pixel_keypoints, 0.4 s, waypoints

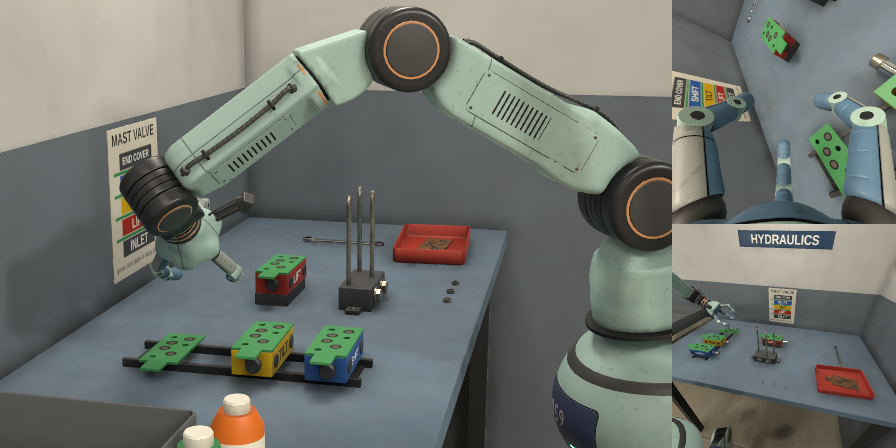R -189 49 1473, 10 33 94, -6 94 -33, 76, tips 0 -46 147, 40 23 147, -40 23 147. Base. Camera 505, 0 -98 -22

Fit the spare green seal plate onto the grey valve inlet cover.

R307593454334572459327677459t500500500i500500500m499501500 B500500500
